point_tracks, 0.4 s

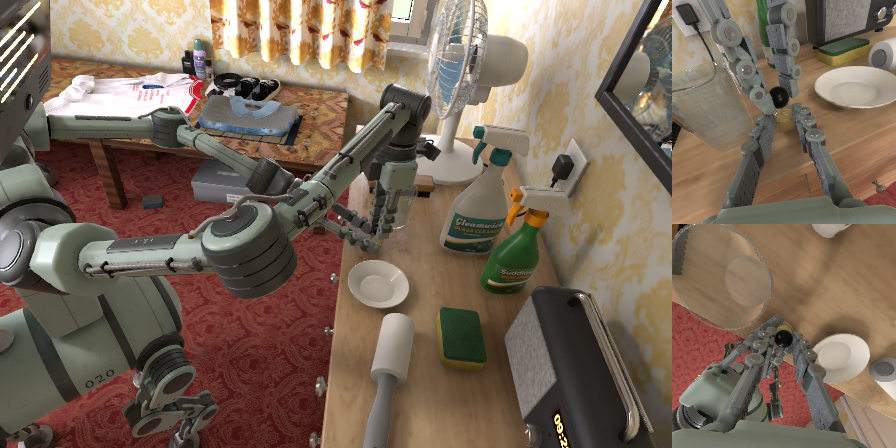R 83 0 825, -9 74 67, 27 67 -70, 23. L 72 29 855, 87 50 0, -35 61 -71, 27. Camera 609, 9 -74 -67
0: (390.2, 171.0, 0.745)
1: (375.4, 215.4, 0.841)
2: (383.2, 230.7, 0.810)
10: (318.3, 207.5, 0.855)
11: (368.2, 245.6, 0.839)
12: (375.1, 230.4, 0.872)

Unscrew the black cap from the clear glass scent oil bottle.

0: (390.2, 170.9, 0.745)
1: (372.4, 214.0, 0.843)
2: (386.3, 232.1, 0.808)
10: (318.5, 207.3, 0.855)
11: (370.4, 241.1, 0.848)
12: (373.3, 234.6, 0.863)
